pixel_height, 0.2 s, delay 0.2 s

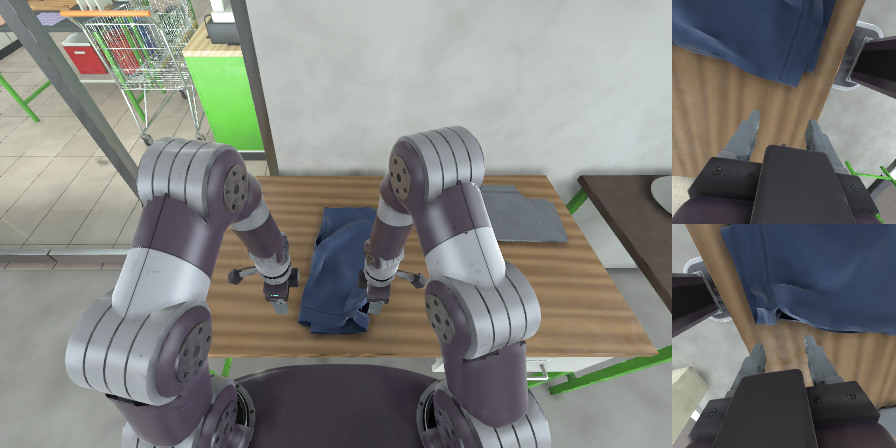R 100 729 334, 2 100 1, 6 -1 100, 57. L -131 708 328, 0 100 1, 1 1 -100, 66. Base. Head 0 52. Camera 1048, 0 79 62, 100 0 0

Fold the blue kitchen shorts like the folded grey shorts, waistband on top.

R366304311499493502500 L288298334500500499500 B500500500
